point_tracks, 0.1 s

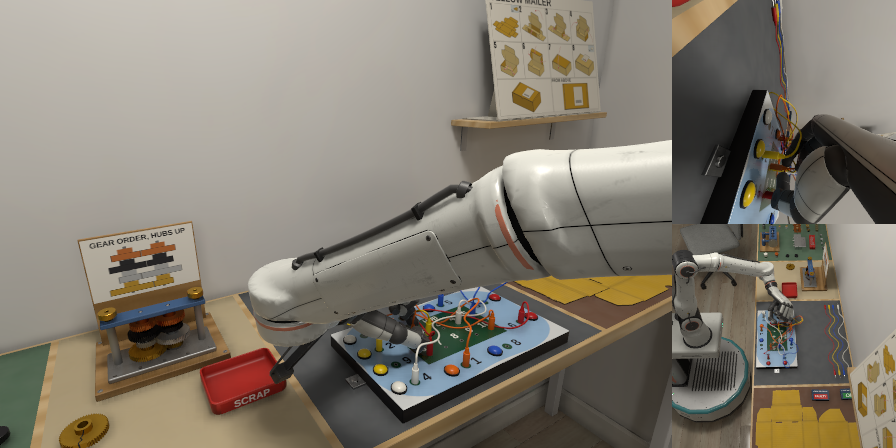R 140 170 660, 82 49 29, -7 -42 90, 1, tips 24 50 155, 25 84 156, 9 62 102, -14 57 89, -30 56 81. Base. Camera 419, -3 -95 -31
0: (361.5, 295.5, 0.625)
1: (422.6, 332.0, 0.650)
2: (419.2, 323.4, 0.670)
3: (0.024, 0.050, 0.155)
4: (0.025, 0.084, 0.156)
5: (0.009, 0.062, 0.102)
6: (-0.014, 0.057, 0.089)
7: (-0.030, 0.056, 0.081)
base: (0.000, 0.000, 0.000)

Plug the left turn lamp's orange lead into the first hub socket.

0: (355.9, 293.3, 0.623)
1: (417.8, 330.8, 0.647)
2: (413.8, 320.3, 0.670)
3: (0.024, 0.047, 0.155)
4: (0.025, 0.086, 0.157)
5: (0.009, 0.062, 0.105)
6: (-0.014, 0.057, 0.093)
7: (-0.030, 0.056, 0.084)
